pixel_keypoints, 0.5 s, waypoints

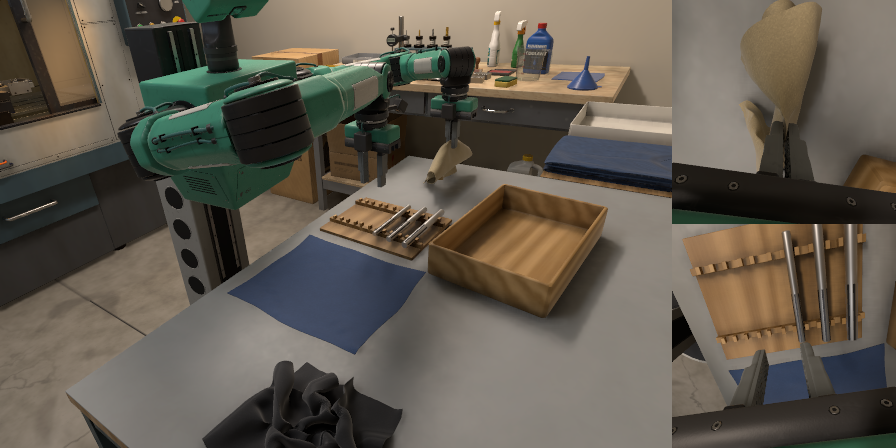R 82 -99 961, 6 88 47, 79 24 -56, 34. L 315 -220 1185, 7 88 47, 82 22 -53, 3. Base. Camera 514, -6 -88 -48

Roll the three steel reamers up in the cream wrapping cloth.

R534352500 L605322522606388523601386519
